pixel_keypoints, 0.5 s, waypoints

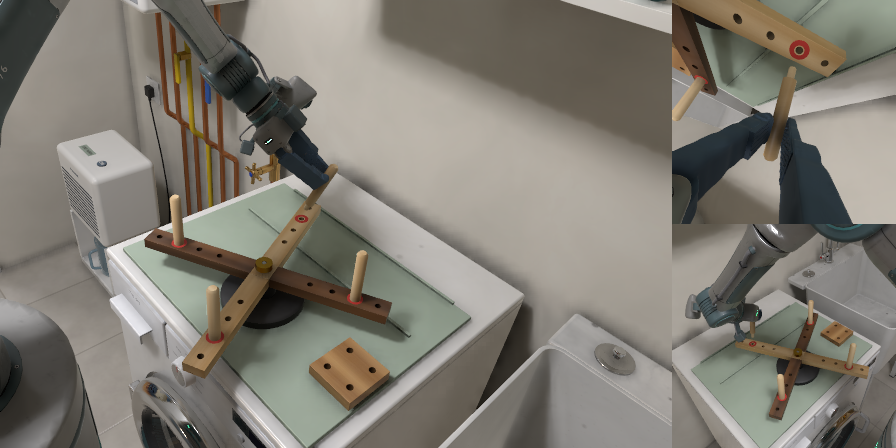R -22 -89 1005, 64 68 36, 19 -59 79, 15. Camera 716, 10 -79 -60

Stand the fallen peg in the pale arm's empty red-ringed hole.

R414371538467427513471420501
